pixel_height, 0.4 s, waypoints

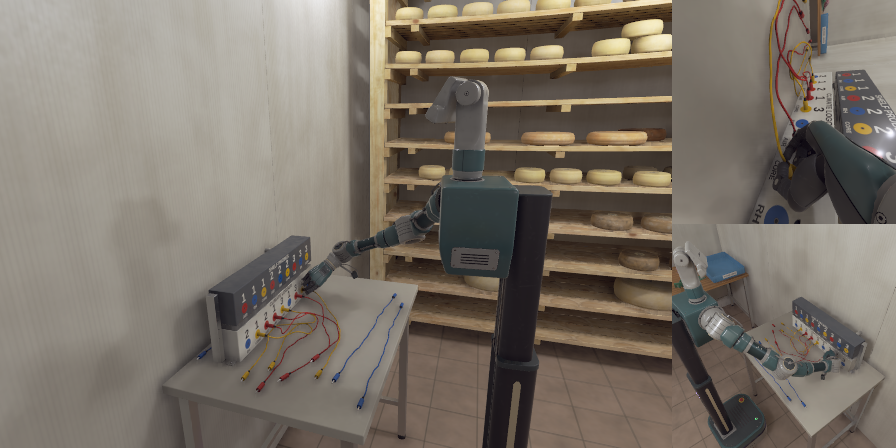R -135 702 1496, -65 72 24, -34 0 -94, 0, tips 19 38 105, 19 57 106, 6 44 73, -10 40 65, -22 39 58. Base. Camera 733, -1 27 96, 100 2 0

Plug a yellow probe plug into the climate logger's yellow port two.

R305290033500501501500t500511494i502489495m500500497r500500496l501501496 B500500500
